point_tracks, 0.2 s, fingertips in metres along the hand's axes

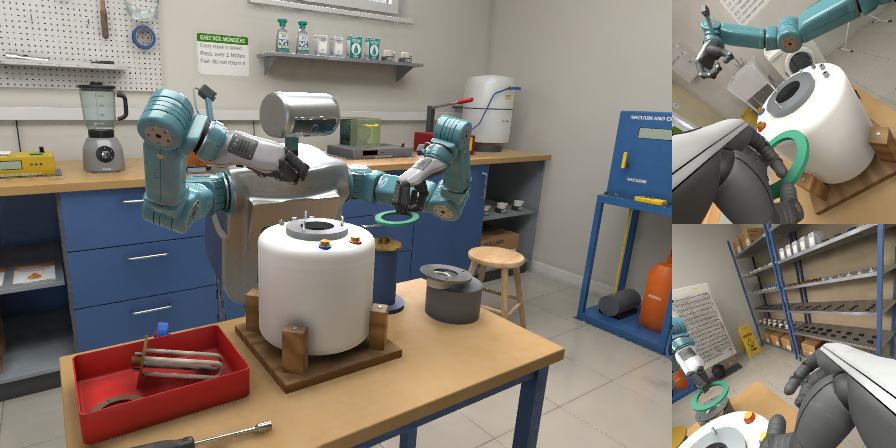R -84 -80 829, 38 38 84, 88 15 -46, 16, tips 17 25 106, 17 69 108, 6 44 74. L 164 -18 1083, -9 97 23, 75 -9 66, 3, tips 18 -34 106, 18 -57 108, 6 -45 63. Base. Camera 1243, 3 -97 -26
0: (250.8, 140.8, 0.727)
1: (278.5, 176.0, 0.837)
2: (295.7, 178.1, 0.820)
3 thumb: (0.017, 0.025, 0.106)
4 index: (0.017, 0.069, 0.108)
5 middle: (0.006, 0.044, 0.074)
10: (413.6, 162.5, 1.055)
11: (409.9, 214.7, 1.091)
12: (403.5, 215.4, 1.076)
13 thumb: (0.018, -0.034, 0.106)
14 index: (0.018, -0.057, 0.108)
15 middle: (0.006, -0.045, 0.063)
base: (0.000, 0.000, 0.000)

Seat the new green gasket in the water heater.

0: (250.7, 140.8, 0.727)
1: (278.4, 176.0, 0.837)
2: (295.7, 178.1, 0.820)
3 thumb: (0.017, 0.025, 0.107)
10: (395.6, 152.7, 1.043)
11: (391.1, 205.9, 1.077)
12: (386.1, 206.5, 1.062)
13 thumb: (0.018, -0.038, 0.105)
14 index: (0.019, -0.052, 0.105)
15 middle: (0.006, -0.046, 0.063)
